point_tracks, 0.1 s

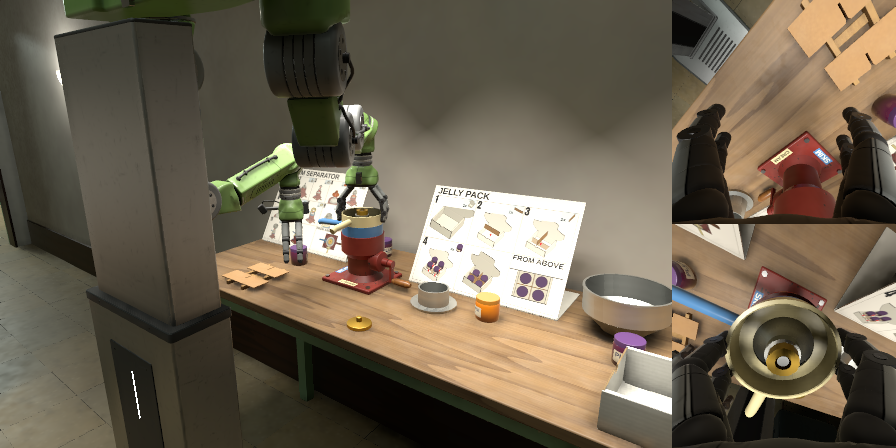R 78 -25 1404, 3 96 28, 97 4 -25, 109, tips 19 -63 147, 18 62 146, -18 61 147, -18 -64 147. L -120 72 1364, 3 96 27, -8 -27 96, 126, tips 18 74 147, 18 -74 147, -18 -74 147, -18 74 147. Base. Camera 1344, -3 -96 -27
0: (361.0, 173.8, 1.371)
1: (340.3, 213.8, 1.420)
2: (383.6, 215.4, 1.388)
3: (0.019, -0.063, 0.147)
4: (0.018, 0.062, 0.146)
5: (-0.018, 0.061, 0.147)
6: (-0.018, -0.064, 0.147)
10: (290.0, 207.2, 1.332)
11: (292.7, 240.5, 1.435)
12: (292.3, 257.0, 1.294)
13: (0.018, 0.074, 0.147)
14: (0.018, -0.074, 0.147)
15: (-0.018, -0.074, 0.147)
16: (-0.018, 0.074, 0.147)
base: (0.000, 0.000, 0.000)

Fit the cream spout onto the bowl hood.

0: (361.1, 174.1, 1.372)
1: (339.8, 214.0, 1.421)
2: (384.1, 215.6, 1.388)
3: (0.018, -0.064, 0.147)
4: (0.018, 0.064, 0.147)
5: (-0.018, 0.063, 0.147)
6: (-0.018, -0.065, 0.147)
10: (290.1, 207.2, 1.332)
11: (292.7, 240.5, 1.435)
12: (292.3, 257.1, 1.295)
15: (-0.018, -0.073, 0.147)
